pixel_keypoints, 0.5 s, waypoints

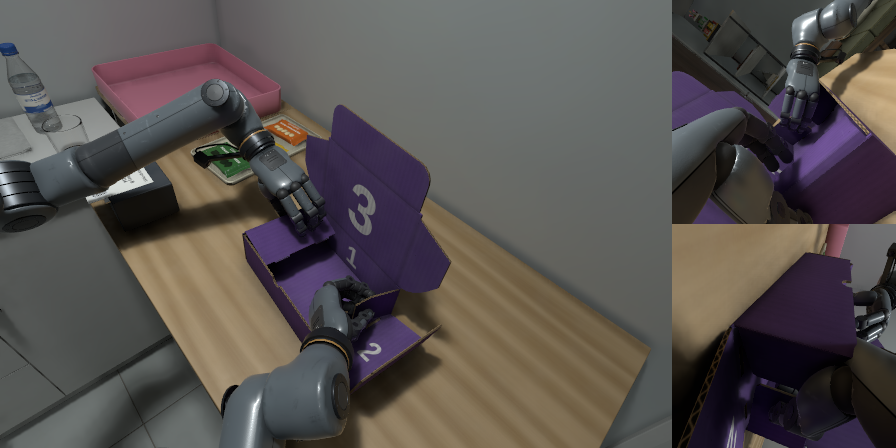R 42 138 594, 69 4 72, -55 -62 56, 0, tips 17 39 124, 24 54 124, 6 53 124, -13 52 119. L -71 -2 670, 32 80 52, -59 -26 76, 52, tips 17 -7 123, 26 -75 124, 6 -77 124, -15 -73 121. Base. Camera 551, 8 -71 -70

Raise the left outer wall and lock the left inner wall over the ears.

R469646506529635504522621504t504517493i500493497m500494497r500498499 L443427498454494510470514542t500488500i500508500m500508500r500508500 B500500500
